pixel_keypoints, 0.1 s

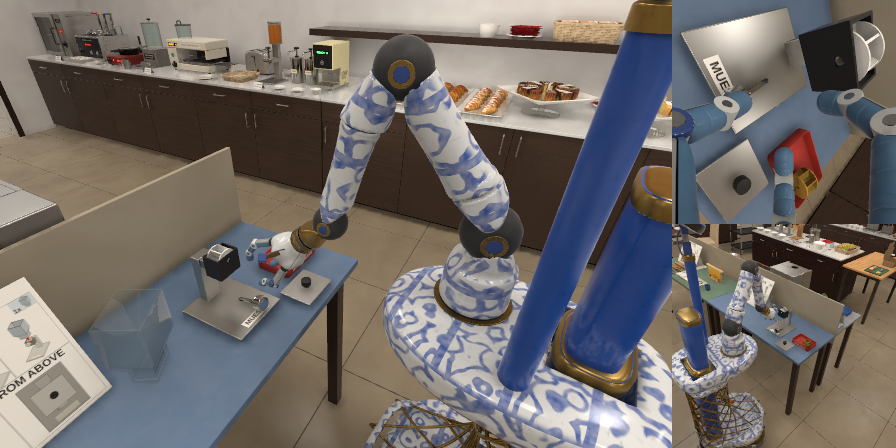R -180 107 914, -67 44 60, -10 -85 51, 59, tips 0 -38 147, 33 19 147, -32 19 146. Base. Camera 761, 0 -84 -54

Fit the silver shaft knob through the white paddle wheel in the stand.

R463561521428603517432554517t500499500i500500499m500500500
